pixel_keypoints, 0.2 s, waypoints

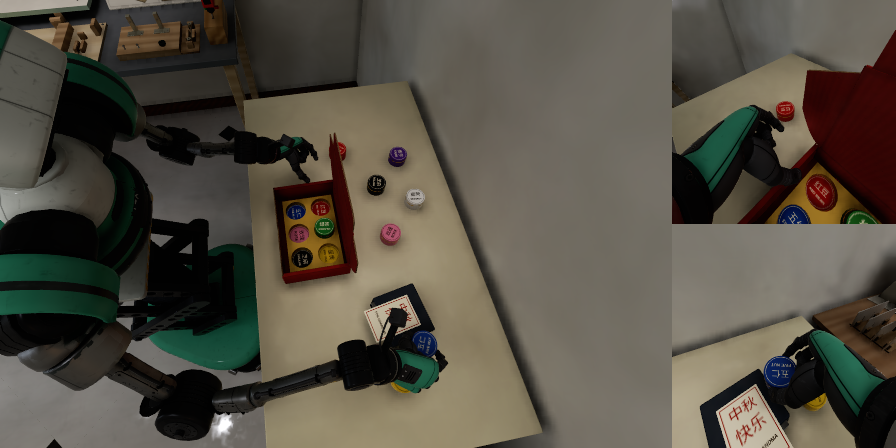R 187 259 681, 32 -6 95, 83 51 -24, 33, tips 15 14 124, 15 78 125, 7 45 62, -10 42 56, -22 41 51. L -71 -160 907, 50 53 69, -25 85 -47, 45, tips 15 -6 124, 15 -88 125, 6 -44 74, -10 -40 66, -22 -39 59. Base. Camera 854, 1 -44 -90

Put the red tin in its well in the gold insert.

R557699491555651491571665498t501515498i501485497m500500500r500500500l500500500 L458342522475402530481381525t500500500i500500500m500500500r500500500l500500499 B500500500
